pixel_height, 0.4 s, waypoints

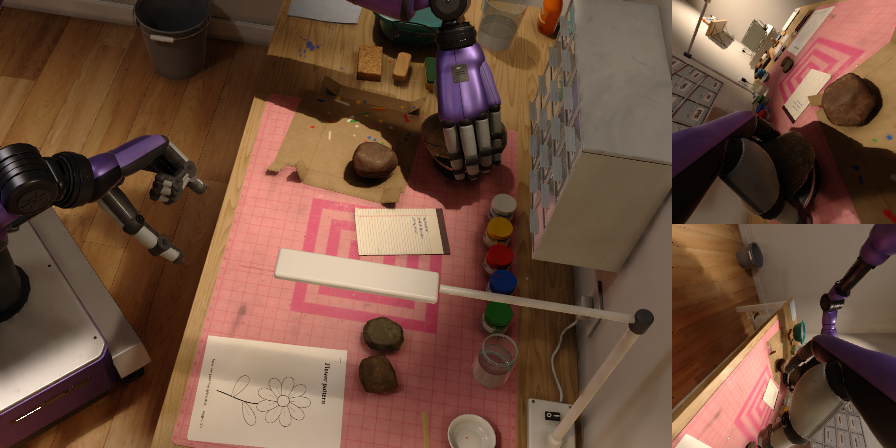R -197 1188 910, 70 71 -11, 15 1 99, 92, tips 27 1 218, 27 163 219, 11 76 130, -17 71 115, -37 68 104. L 390 1360 1294, 28 96 2, -3 -1 100, 153, tips 27 7 218, 37 -171 219, 7 -173 219, -22 -167 213, -48 -168 187. Camera 1422, 6 79 61, 100 -7 0

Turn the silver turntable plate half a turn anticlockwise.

R184216234500500500499t500500500i500500500m500500500r500500500l500500500 L459144063499468502485t500485502i500508501m500504500r500500500l500500500
